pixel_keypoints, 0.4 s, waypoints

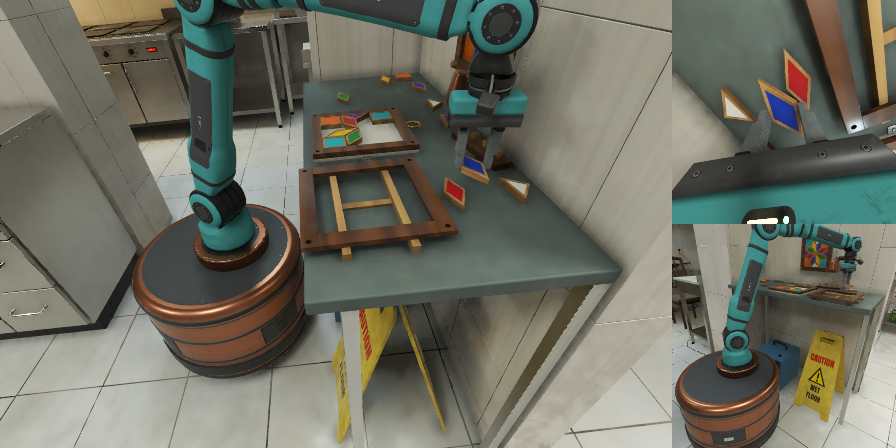R 253 -116 605, 6 77 63, -99 -5 16, 39. Camera 1232, -6 -77 -63

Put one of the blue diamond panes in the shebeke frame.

R569277682576362675555367647
